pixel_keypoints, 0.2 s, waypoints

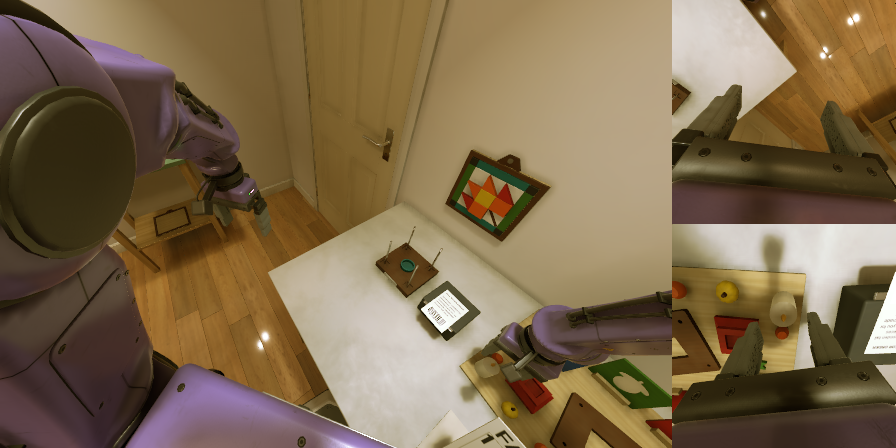R 391 325 530, 0 67 74, -64 -57 52, 53. L -210 0 523, 0 68 74, -95 -22 20, 94. Base. Camera 715, 0 -68 -74

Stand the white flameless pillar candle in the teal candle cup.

R684691560670728553641690548 L392436502 B500500500
